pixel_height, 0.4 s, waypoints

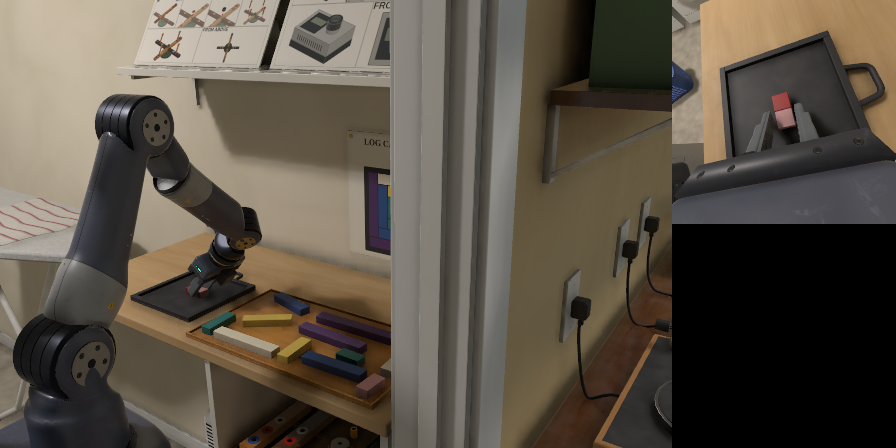R -320 563 1287, -53 74 41, 61 0 80, 32. Base. Camera 591, -1 31 95, 100 3 0

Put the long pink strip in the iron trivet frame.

R199284034500500500506 B500500500
